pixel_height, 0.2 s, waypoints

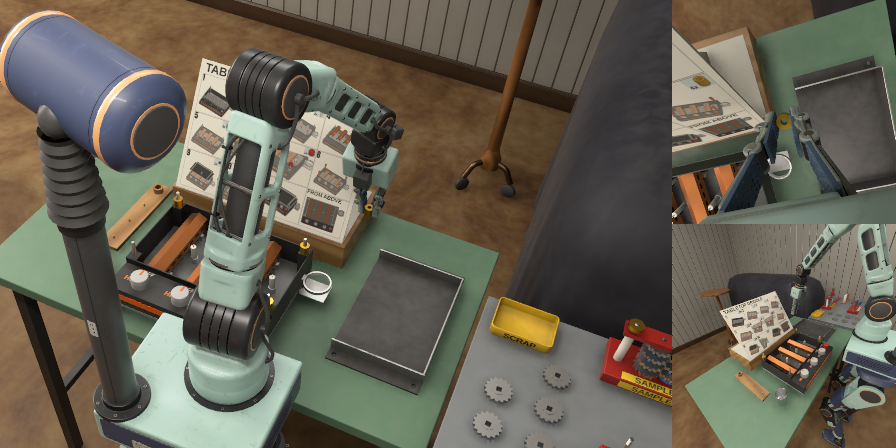R 150 1049 1130, 10 97 23, 92 0 -39, 18. Base. Camera 1241, 5 70 71, 100 -8 0

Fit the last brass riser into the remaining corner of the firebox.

R339206193499500501497 B500500500
